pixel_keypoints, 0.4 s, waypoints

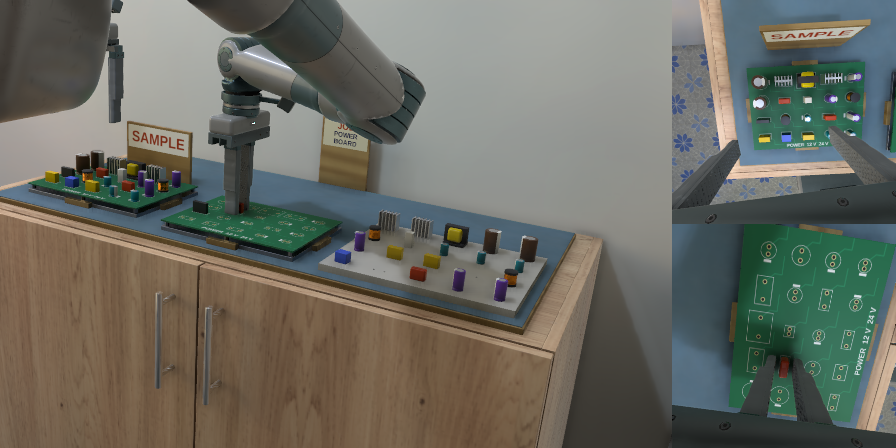R -177 -34 1361, -8 95 31, -42 25 -87, 24. L -476 -212 1429, -8 95 31, 94 17 -30, 128. Base. Camera 446, 8 -95 -31

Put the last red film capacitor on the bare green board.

R404363497407456497394465497 L247234500282338500216323500 B500500500
